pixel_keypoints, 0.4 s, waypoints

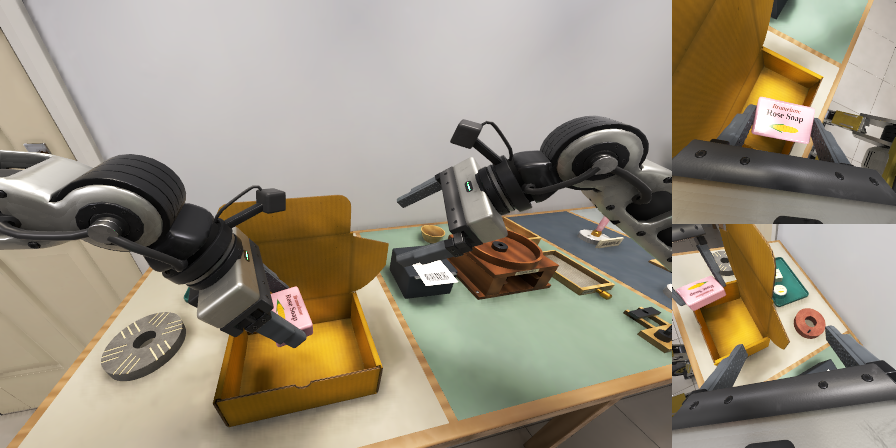R 113 5 361, -67 37 65, 18 -77 62, 110. L -68 118 305, 45 65 61, 41 46 -79, 75. Base. Camera 430, 0 -87 -50

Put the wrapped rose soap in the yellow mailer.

R651452500569555500568461500 L459578796507679724497609684
